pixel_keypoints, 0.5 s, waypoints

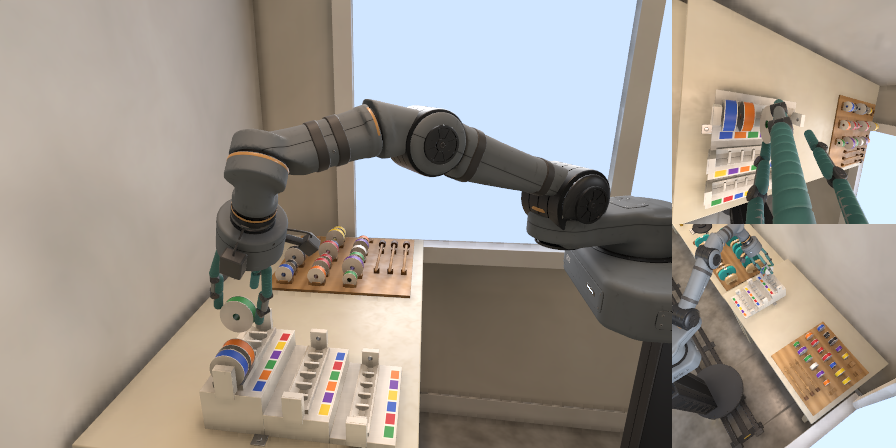R -156 129 788, -20 70 69, -67 -61 42, 69. Base. Camera 556, -3 -95 -32

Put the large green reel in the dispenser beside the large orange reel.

R416574518425663517397614514 B500500500
